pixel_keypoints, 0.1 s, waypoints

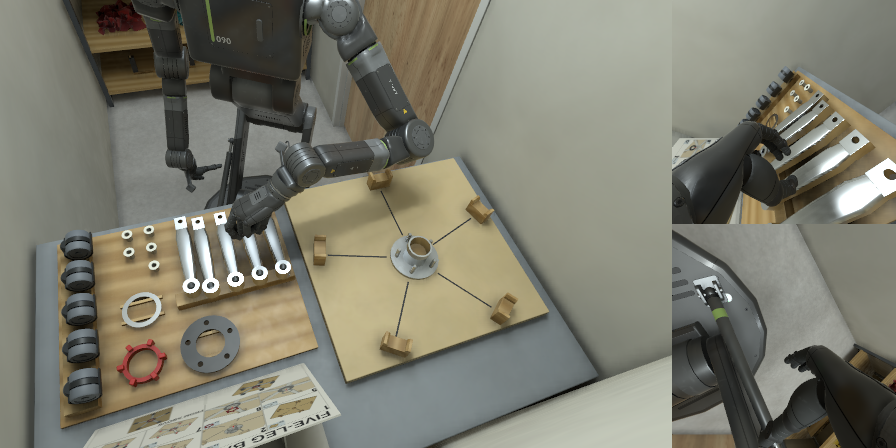R -486 -203 1638, 58 -13 81, -76 27 59, 96, tips 15 -12 123, 21 106 124, 4 106 125, -12 107 122, -28 104 102. L -201 17 987, -17 70 69, 92 -13 37, 30, tips 16 -25 123, 23 -70 125, 6 -70 124, -10 -40 65, -21 -39 59. Base. Camera 1776, 11 -54 -84

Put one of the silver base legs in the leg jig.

R347422500383412500365428500t500500500i500500500m500500500r500500500l500500500 L416466535425518533401524531t500504501i500497500m500497501r500500501l500500501 B500500500
